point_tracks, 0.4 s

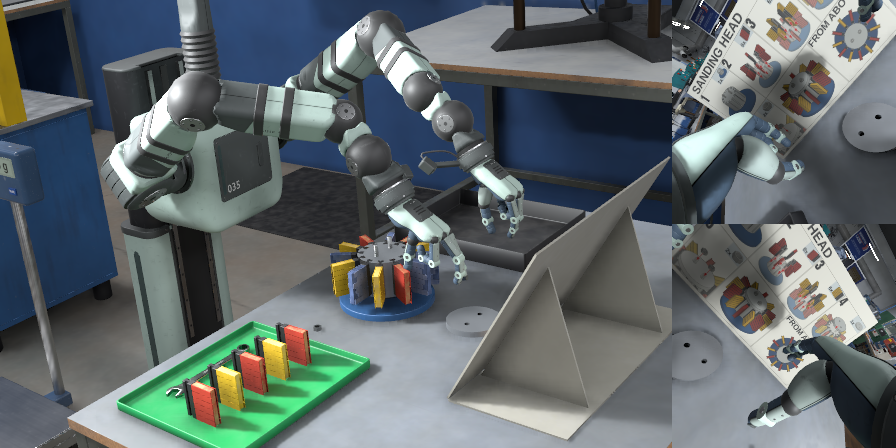R 152 71 1527, 11 92 37, 76 16 -63, 81, tips 12 -10 103, 20 89 104, 5 87 105, -8 34 56. L 279 10 1668, 9 92 38, -76 -18 62, 14, tips 12 -21 105, 13 -58 105, 5 -37 62, -8 -28 56. Base. Camera 784, -9 -92 -37
0: (427.0, 196.7, 1.482)
1: (406.7, 263.1, 1.558)
2: (460.5, 275.3, 1.495)
3: (0.012, -0.010, 0.103)
4: (0.020, 0.089, 0.104)
5: (0.005, 0.087, 0.105)
6: (-0.008, 0.034, 0.056)
10: (498.2, 161.5, 1.623)
11: (491.7, 226.9, 1.679)
12: (509.1, 230.5, 1.658)
13: (0.012, -0.021, 0.105)
14: (0.013, -0.058, 0.105)
15: (0.005, -0.037, 0.062)
16: (-0.008, -0.028, 0.056)
base: (0.000, 0.000, 0.000)

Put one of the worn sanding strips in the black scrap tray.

0: (427.1, 196.6, 1.483)
1: (406.8, 263.0, 1.558)
2: (460.5, 275.2, 1.495)
4: (0.019, 0.089, 0.104)
5: (0.005, 0.090, 0.105)
6: (-0.008, 0.033, 0.055)
10: (498.3, 161.6, 1.623)
11: (487.7, 226.1, 1.684)
12: (513.4, 231.5, 1.653)
13: (0.012, -0.008, 0.107)
14: (0.013, -0.072, 0.107)
15: (0.004, -0.040, 0.080)
16: (-0.008, -0.029, 0.056)
